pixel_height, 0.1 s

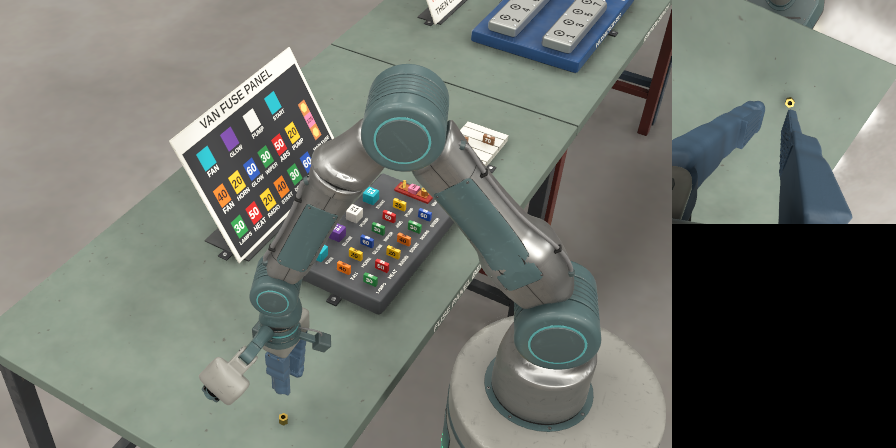R -86 1251 977, 0 100 1, -49 1 -87, 24. Base. Camera 1346, 0 67 74, 100 0 0

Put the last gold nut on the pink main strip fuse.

R275404054499499501500 B500500500
